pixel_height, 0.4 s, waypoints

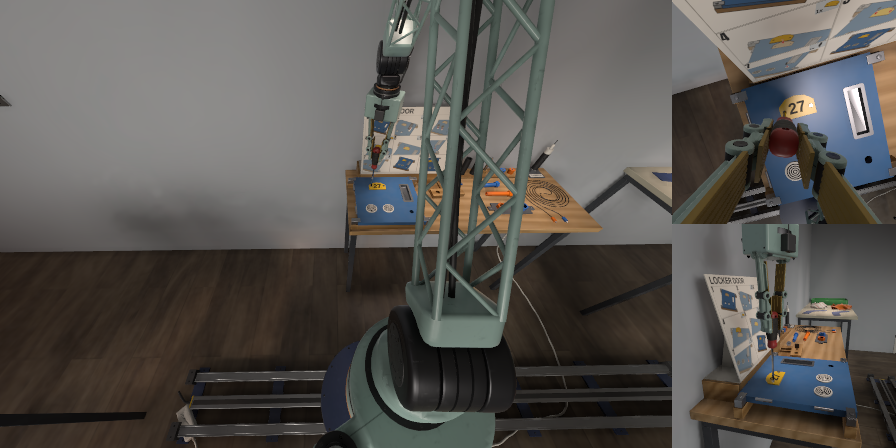R 170 542 832, 0 100 1, 92 1 -39, 31. Base. Camera 774, 0 77 64, 100 0 0

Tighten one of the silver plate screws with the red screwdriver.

R375154228501574500491 B500499500
